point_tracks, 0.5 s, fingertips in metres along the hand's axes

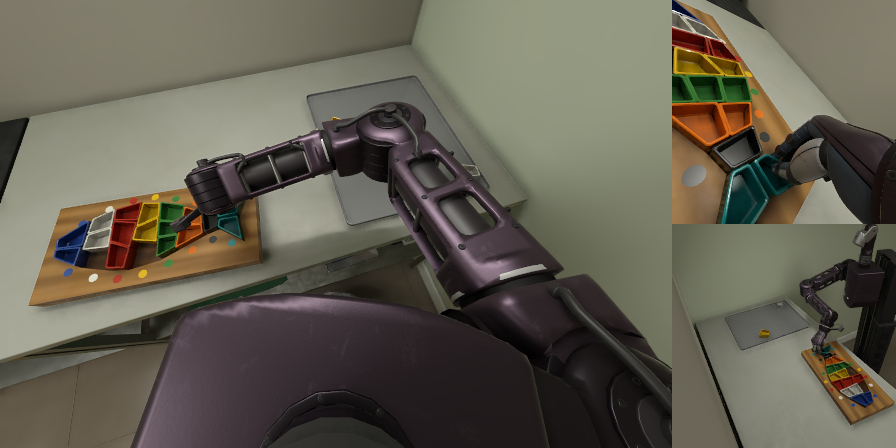R -253 -47 520, -5 41 91, -58 -76 31, 0, tips 12 33 105, 21 42 105, 5 45 105, -8 36 47, -18 35 43. Base. Camera 500, 0 -41 -91
0: (199.9, 170.9, 0.410)
1: (227.9, 206.1, 0.516)
2: (224.2, 199.8, 0.523)
3 thumb: (0.012, 0.033, 0.105)
4 index: (0.021, 0.042, 0.105)
5 middle: (0.005, 0.045, 0.105)
6 ring: (-0.008, 0.036, 0.047)
7 little: (-0.018, 0.035, 0.043)
base: (0.000, 0.000, 0.000)

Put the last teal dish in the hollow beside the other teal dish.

0: (202.4, 173.7, 0.417)
1: (229.5, 207.8, 0.524)
2: (225.8, 201.6, 0.530)
3 thumb: (0.015, 0.048, 0.099)
4 index: (0.018, 0.035, 0.102)
5 middle: (0.004, 0.039, 0.102)
6 ring: (-0.009, 0.036, 0.047)
7 little: (-0.018, 0.034, 0.043)
